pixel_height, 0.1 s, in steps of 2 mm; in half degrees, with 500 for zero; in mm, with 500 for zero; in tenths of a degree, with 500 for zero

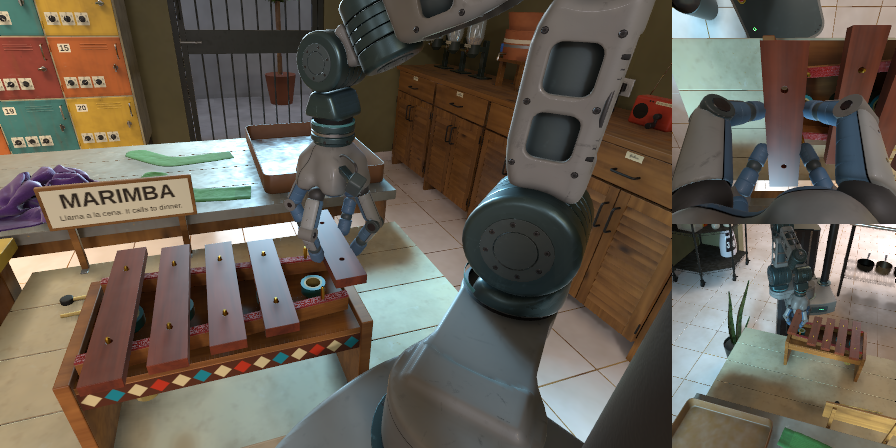R -1 323 522, 0 100 1, -89 0 46, 63, tips 0 -41 157, 42 0 157, 0 41 157, -41 0 157. Base. Camera 1302, 1 49 87, 100 -2 0

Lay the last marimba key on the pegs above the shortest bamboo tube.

R314246487499500501486t500510497i482500495m500482495r517500495 B500500500
